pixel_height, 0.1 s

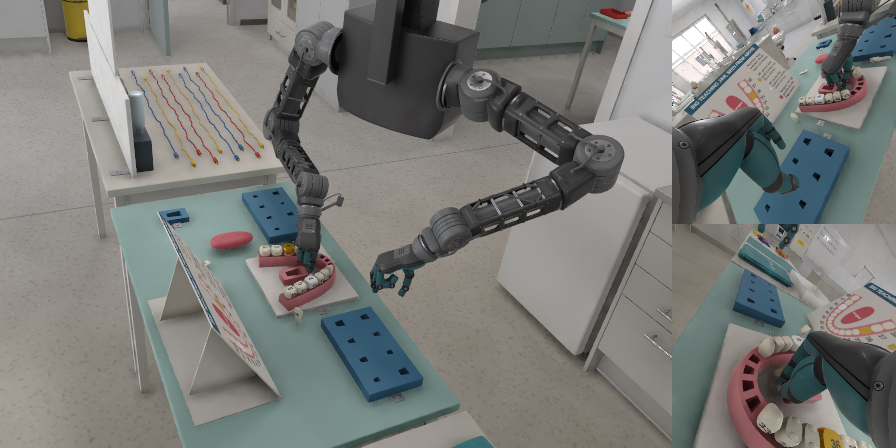R 26 1042 1351, 0 100 -8, -2 -8 -100, 0, tips 15 39 124, 17 51 125, 7 44 68, -10 41 61. L 207 908 1115, -1 100 0, 100 1 -8, 29, tips 15 -16 125, 15 -76 126, 7 -44 75, -10 -40 66. Base. Camera 1082, 5 55 83, 100 -9 0

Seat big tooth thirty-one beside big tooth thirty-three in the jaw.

R309266040t500504499i501496499m500500501r500500501 L388288174500500500501t500500500i500500500m500500500r500501499
